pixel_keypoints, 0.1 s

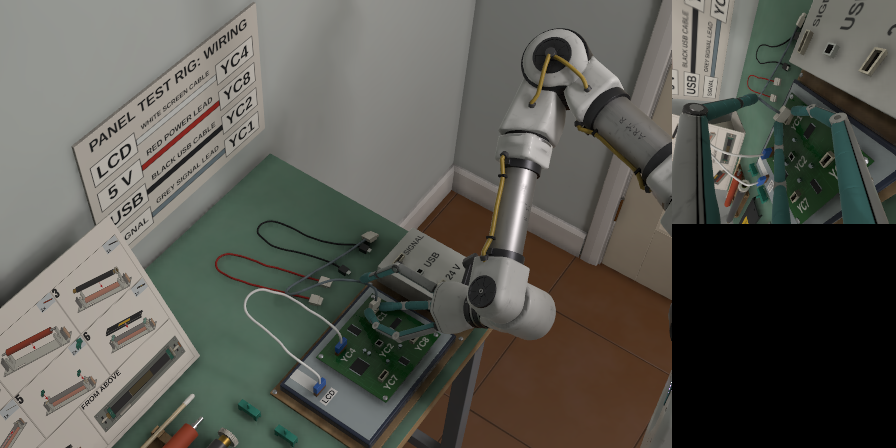R 70 136 1667, -70 3 71, 39 85 34, 46, tips 0 -51 199, 12 12 203, -19 0 200. Base. Camera 1437, 0 -63 -78

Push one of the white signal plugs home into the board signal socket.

R594623500533602502545639499t500500500i471494489m511500497 B500500500
